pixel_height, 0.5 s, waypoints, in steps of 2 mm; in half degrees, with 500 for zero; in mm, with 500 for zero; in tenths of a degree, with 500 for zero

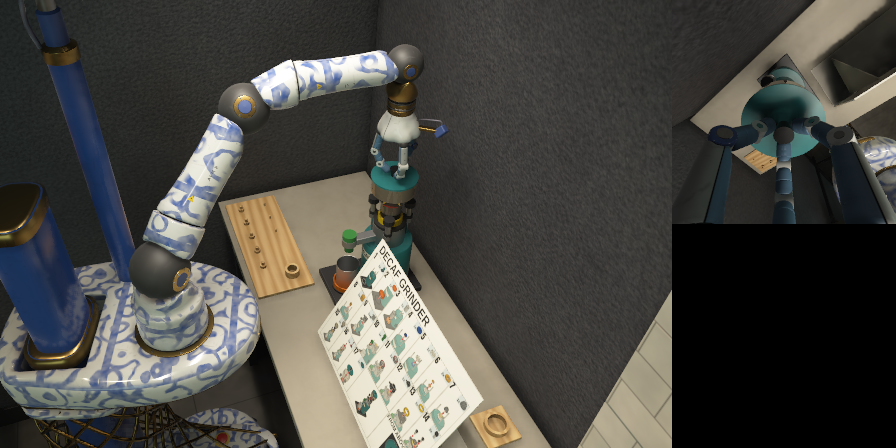R 148 798 1070, 1 100 -1, -74 0 -67, 22, tips 0 -20 147, 16 10 147, -16 9 147. Base. Camera 1957, 1 67 74, 100 -2 0

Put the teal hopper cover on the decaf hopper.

R385151606500500500509t500496500i504502500m496503500 B500500500
